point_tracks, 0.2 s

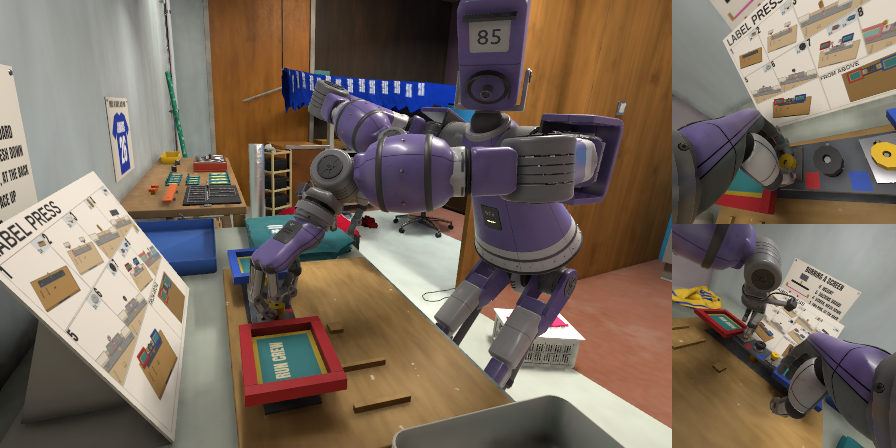R 12 4 797, -22 98 3, -80 -16 -57, 36, tips 15 21 124, 24 72 126, 6 72 126, -10 40 66. L -93 126 599, -4 96 28, 74 -16 66, 17, tips 15 -28 124, 24 -61 125, 6 -60 125, -10 -40 64. Base. Camera 390, 3 -96 -29
0: (353.4, 168.3, 0.793)
1: (351.3, 227.0, 0.813)
2: (330.0, 222.7, 0.780)
3: (0.015, 0.021, 0.124)
4: (0.024, 0.072, 0.126)
5: (0.006, 0.072, 0.126)
6: (-0.010, 0.040, 0.066)
10: (274.5, 230.5, 0.565)
11: (284.9, 300.2, 0.611)
12: (265.0, 307.4, 0.586)
13: (0.015, -0.028, 0.124)
14: (0.024, -0.061, 0.125)
15: (0.006, -0.060, 0.125)
16: (-0.010, -0.040, 0.064)
base: (0.000, 0.000, 0.000)

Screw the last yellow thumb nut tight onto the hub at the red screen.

0: (353.2, 168.3, 0.793)
1: (351.2, 226.9, 0.813)
2: (329.7, 222.6, 0.780)
6: (-0.010, 0.040, 0.065)
10: (274.5, 230.8, 0.565)
11: (281.5, 302.7, 0.604)
12: (268.6, 305.5, 0.593)
13: (0.018, -0.057, 0.114)
14: (0.021, -0.046, 0.120)
15: (0.005, -0.047, 0.119)
16: (-0.010, -0.040, 0.061)
